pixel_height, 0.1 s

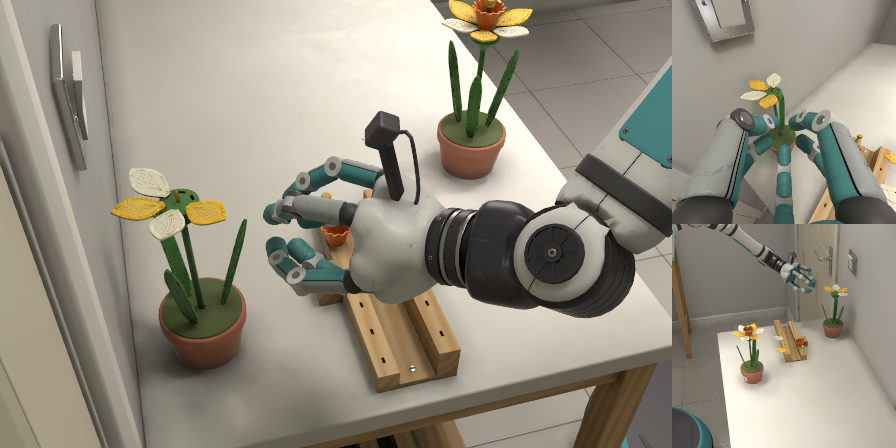R -36 482 521, -80 33 50, 52 80 31, 30, tips 0 -23 147, 22 -7 146, 13 19 147, -13 19 147, -22 -7 146. Base. Camera 704, 0 68 74, 100 0 0

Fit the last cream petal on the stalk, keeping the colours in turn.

R329224205501487498501t500500500i500500500m500500500r500499500l500500500 B500500500
